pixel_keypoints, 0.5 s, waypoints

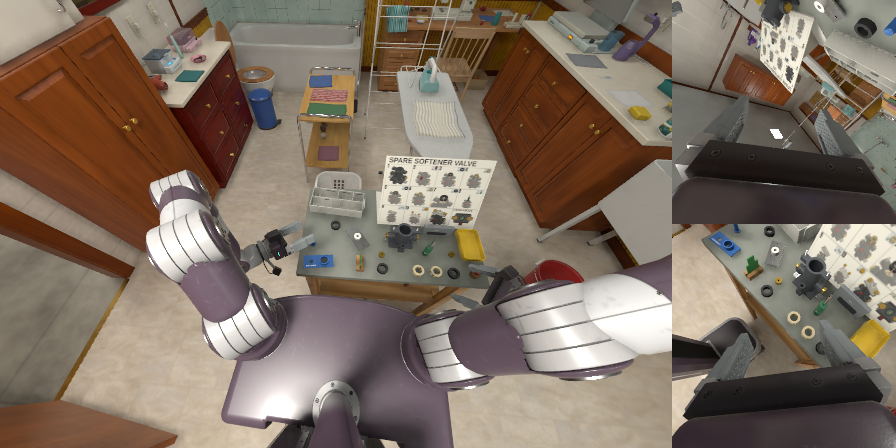R 371 168 638, -43 -6 90, 62 -75 24, 94. L -105 27 750, 85 -40 34, -49 -41 77, 94. Base. Camera 860, 0 -53 -85

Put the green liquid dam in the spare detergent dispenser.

R655620623 L440549593 B500500500
